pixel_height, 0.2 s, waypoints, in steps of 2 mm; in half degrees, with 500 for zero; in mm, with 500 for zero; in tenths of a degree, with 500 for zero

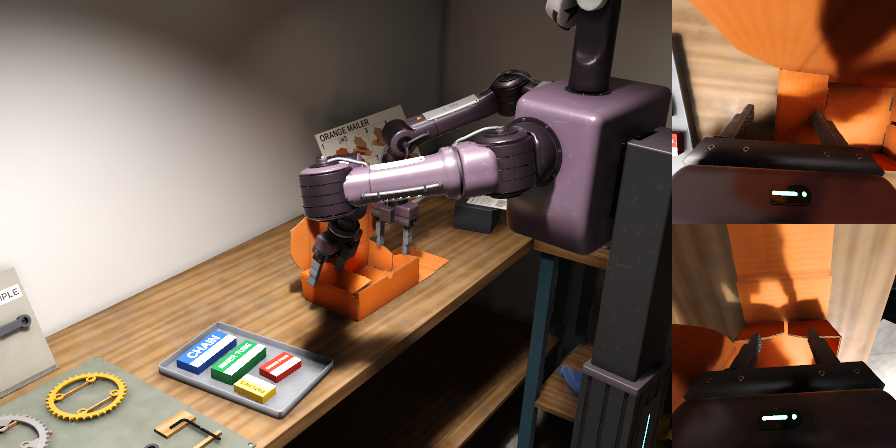R 150 839 1764, -1 100 0, 79 1 -61, 67. L -15 821 1576, -26 94 22, 64 0 77, 85. Base. Camera 1770, 0 41 91, 100 -1 0

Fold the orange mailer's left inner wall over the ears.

R393250457500500499498 L328275468500500500501 B500500500
